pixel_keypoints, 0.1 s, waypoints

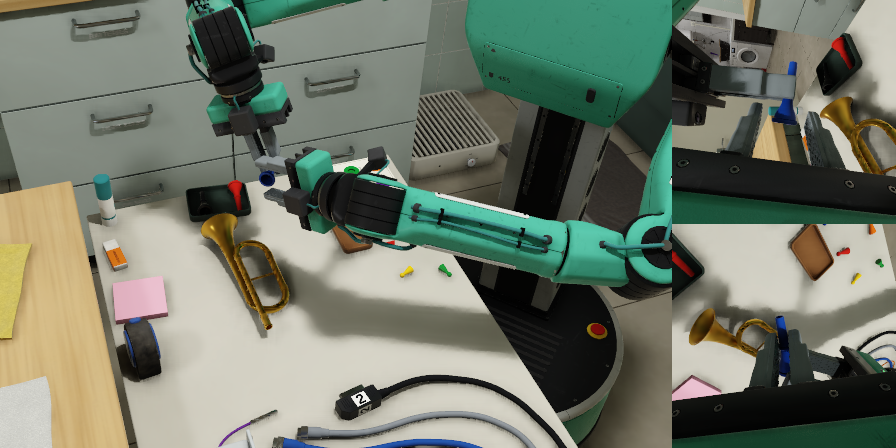R -97 -88 1259, 29 81 50, 94 -14 -32, 11. L -99 -67 1235, -72 -21 66, 20 85 49, 44. Camera 963, 4 -73 -68

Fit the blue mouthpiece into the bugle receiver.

R408306500429413499441410501 L491452500435440491432422508
